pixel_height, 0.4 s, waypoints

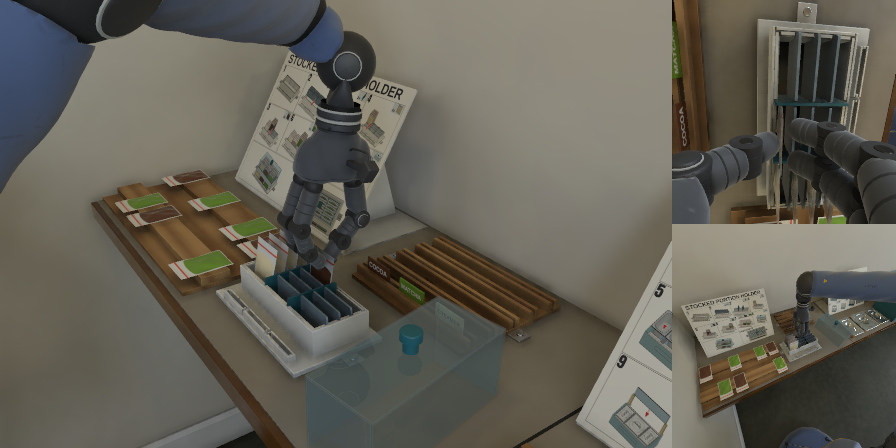R -23 430 804, -13 99 -7, -84 -15 -53, 7, tips 0 -15 176, 15 14 177, -15 14 177. Base. Camera 518, 0 44 90, 100 1 0

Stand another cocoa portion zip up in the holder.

R309225119505497492523t500486502i500516502m500514502 B500500500
